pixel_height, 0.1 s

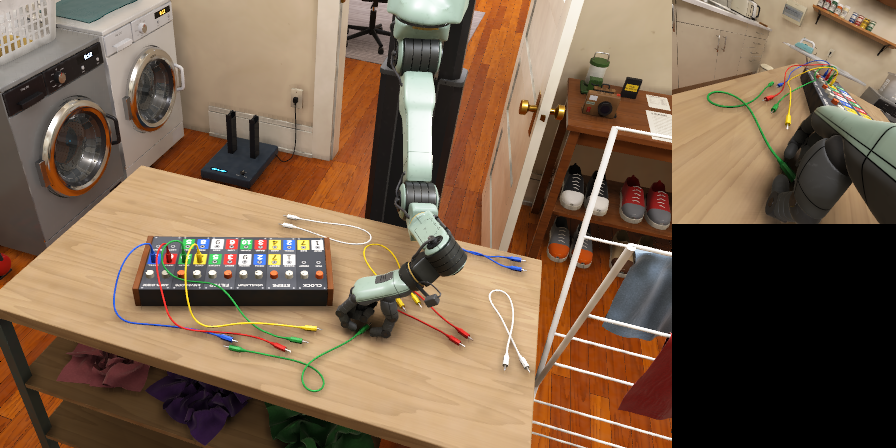R 119 993 914, -16 97 -18, -97 -12 19, 15, tips 22 31 129, 23 79 130, 8 52 89, -14 49 80. Base. Camera 993, 4 60 80, 100 -6 0

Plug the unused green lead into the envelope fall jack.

R361328012500500500501t500500500i500500500m500500500r500500500 B500500500
